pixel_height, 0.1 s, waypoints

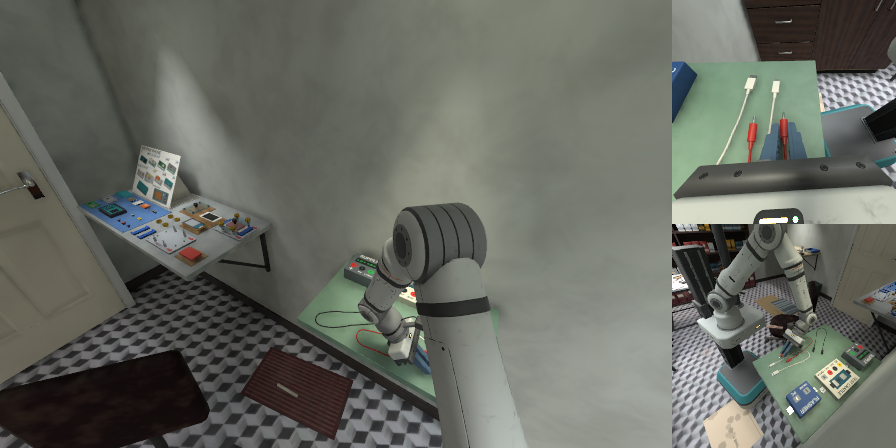R 250 680 382, 65 70 -31, -43 0 -90, 11. Base. Camera 696, 1 53 85, 100 -1 0

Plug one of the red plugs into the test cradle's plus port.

R426367012499500502489 B500500500
